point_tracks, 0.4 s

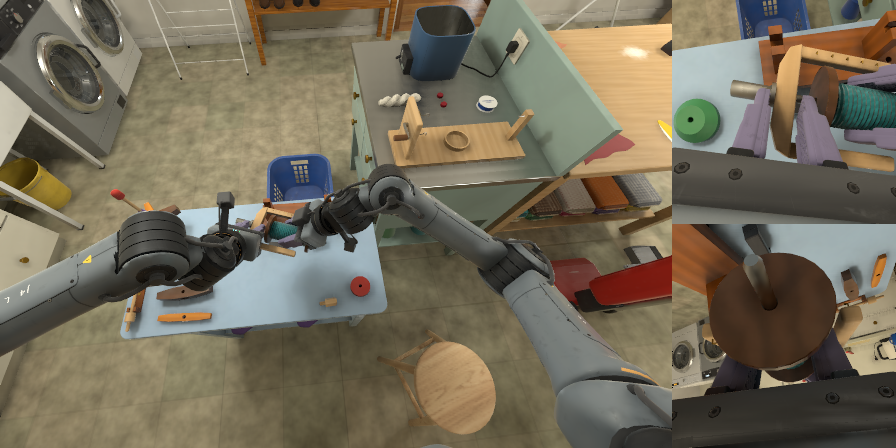R -114 23 632, -70 23 68, -19 85 -49, 43. L -194 12 608, 4 -23 97, 97 24 2, 27. Base. Camera 1565, 0 -43 -90
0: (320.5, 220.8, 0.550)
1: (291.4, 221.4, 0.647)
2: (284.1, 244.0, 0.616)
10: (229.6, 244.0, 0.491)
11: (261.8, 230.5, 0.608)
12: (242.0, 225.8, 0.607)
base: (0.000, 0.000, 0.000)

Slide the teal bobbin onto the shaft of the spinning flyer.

0: (320.6, 220.8, 0.550)
1: (290.7, 223.0, 0.644)
2: (284.5, 242.0, 0.618)
10: (226.1, 247.1, 0.480)
11: (259.7, 232.2, 0.597)
12: (239.6, 227.5, 0.596)
